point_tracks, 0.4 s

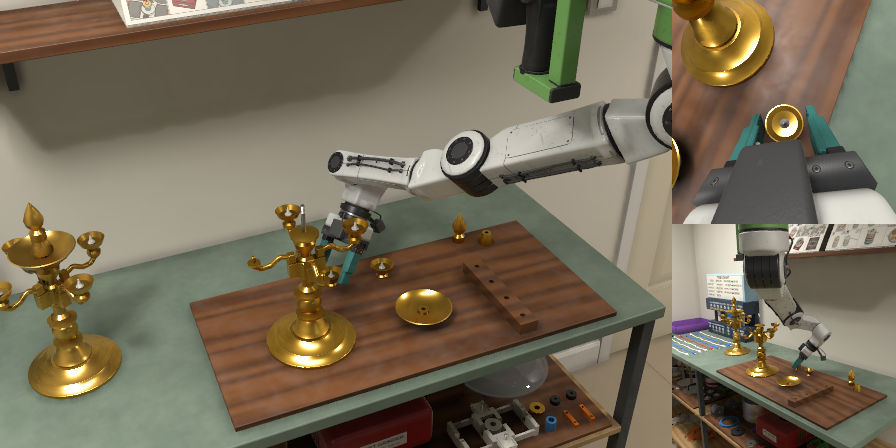R -11 106 1679, -36 93 3, -78 -32 55, 60. Base. Camera 1035, -4 -84 -54
0: (350.3, 220.5, 1.676)
1: (344.6, 279.1, 1.657)
2: (315.9, 266.0, 1.701)
base: (0.000, 0.000, 0.000)

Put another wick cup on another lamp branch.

0: (350.2, 220.2, 1.676)
1: (337.2, 275.6, 1.668)
2: (322.8, 269.0, 1.690)
